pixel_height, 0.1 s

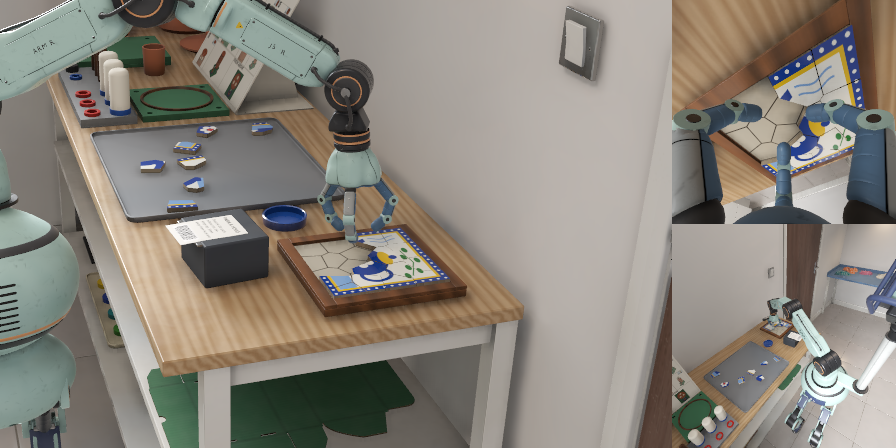R 66 761 1607, 9 99 -7, 77 -11 -63, 54, tips 0 -35 136, 30 17 136, -30 17 136. Base. Camera 813, 2 42 91, 100 -4 0

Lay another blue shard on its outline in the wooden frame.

R343215052502486501501i501500501m500501500 B500500500
